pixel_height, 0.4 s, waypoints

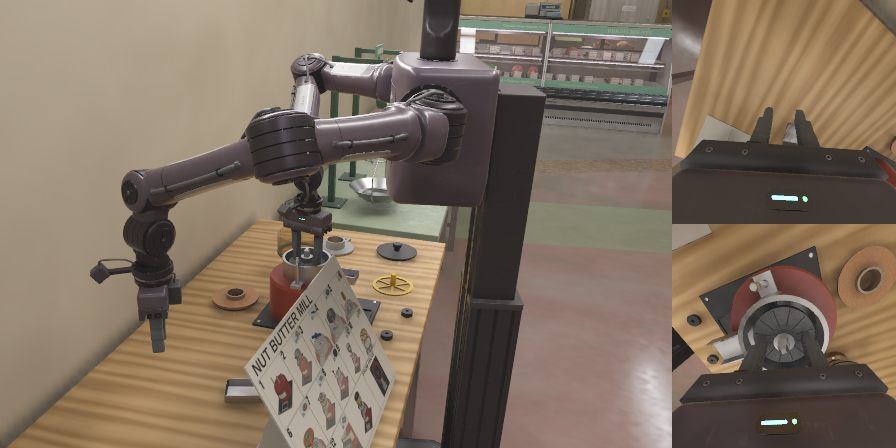R -51 623 1343, 0 100 0, -86 0 50, 48. L -300 606 931, 0 100 0, -19 0 98, 30. Base. Camera 780, 1 37 93, 100 -3 0

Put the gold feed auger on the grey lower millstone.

R305228213500512500506 L158339173 B500500500
